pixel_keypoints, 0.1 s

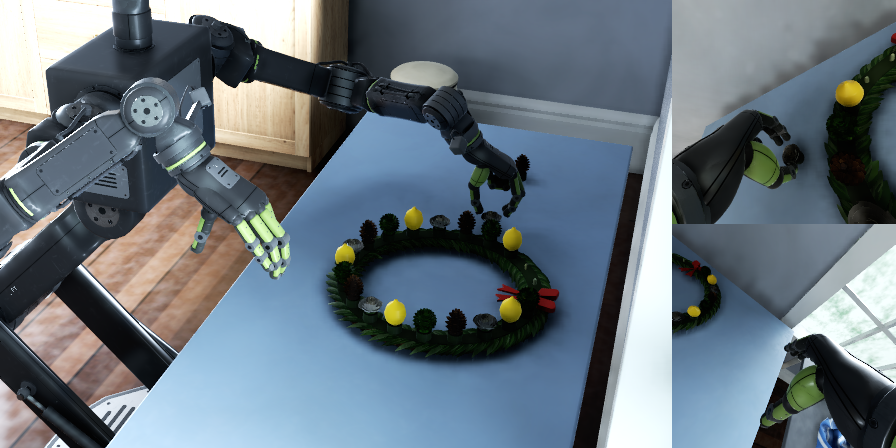R -125 38 1333, -2 87 50, 95 17 -26, 96, tips 15 -12 123, 21 106 124, 4 106 125, -13 107 122, -28 104 102. L 298 -30 1959, -2 87 49, -100 -3 1, 36, tips 15 -22 124, 24 -73 125, 6 -73 124, -10 -40 66, -21 -39 59. Base. Camera 1775, 2 -87 -50

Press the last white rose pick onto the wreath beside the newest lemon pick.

R400418500362530500445554500 L660399503641482503667483503t500498501i500503501m500504501r500500501l500500500 B500500500
